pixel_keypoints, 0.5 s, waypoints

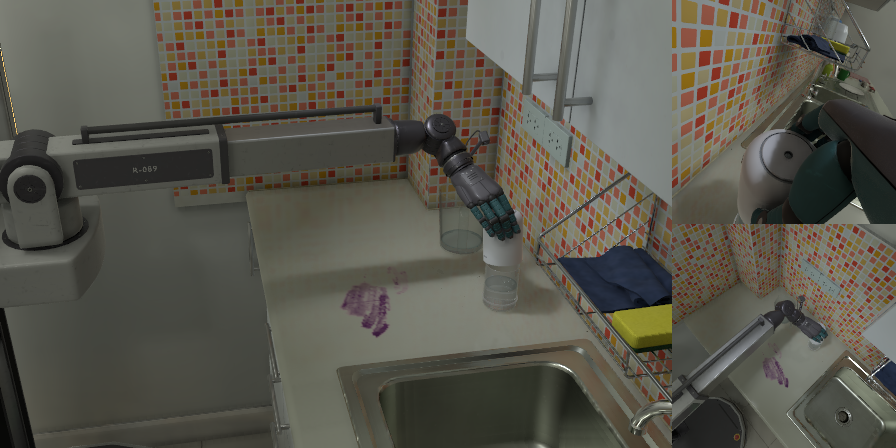R 339 0 1683, 44 84 32, 26 23 -94, 75, tips 15 5 123, 21 97 121, 4 93 123, -12 91 119, -28 91 104. Camera 956, -1 -89 -46

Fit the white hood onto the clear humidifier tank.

R644430494657497492675513500t503538492i499481503m500486499r500501500l500500500
